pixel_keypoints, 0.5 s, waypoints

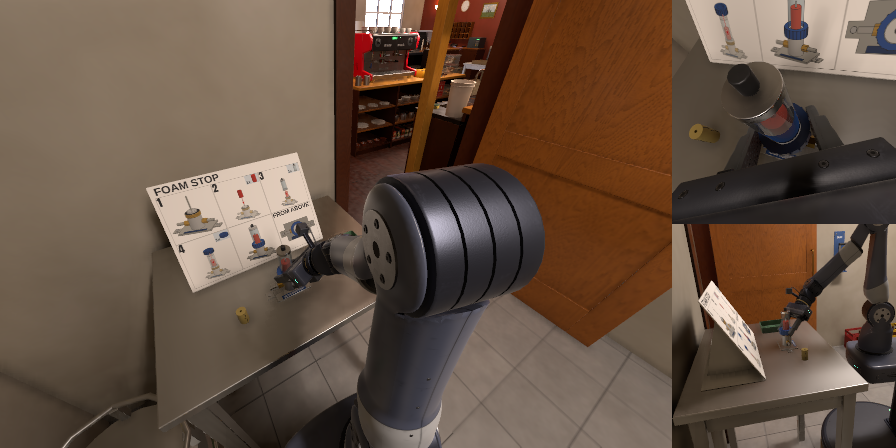R -133 127 662, -66 29 70, 48 -54 69, 54. Camera 581, 0 -78 -63

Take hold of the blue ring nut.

R444577439438568537462566469
